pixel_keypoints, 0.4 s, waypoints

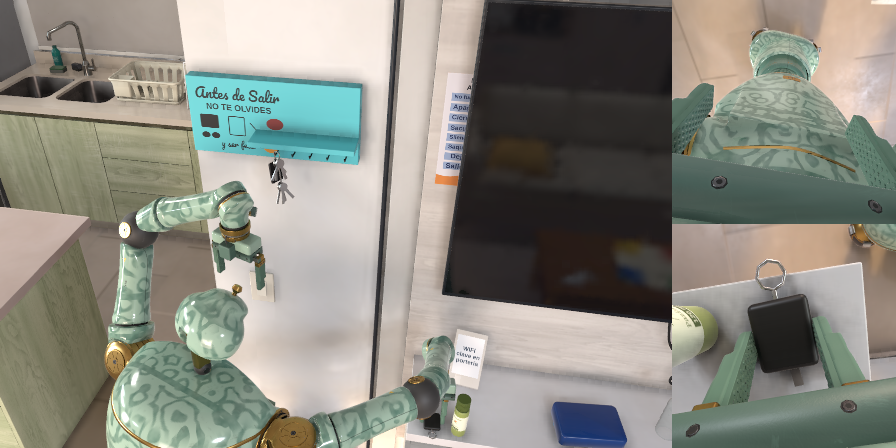R 274 554 1657, -5 97 23, -99 -7 8, 47. L -228 123 1386, -1 83 56, 85 30 -43, 110. Camera 1404, 1 -83 -56

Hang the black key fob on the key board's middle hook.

R601696474608757474588754474 L400514500
